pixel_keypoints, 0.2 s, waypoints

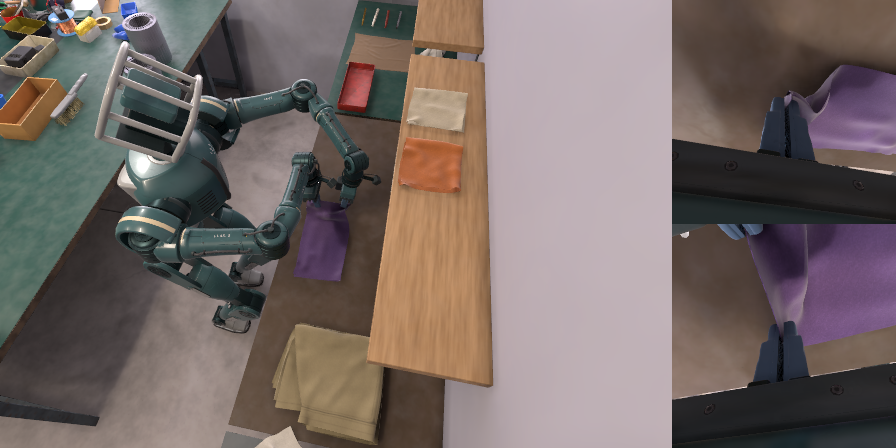R -65 -75 1319, 17 57 80, -17 82 -55, 2. L 30 -74 1305, -16 56 81, -17 80 -58, 2. Base. Camera 1929, 0 -53 -85

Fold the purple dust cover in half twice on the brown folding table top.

R472434499482462502479473497 L514435500508469502508466497 B500500500
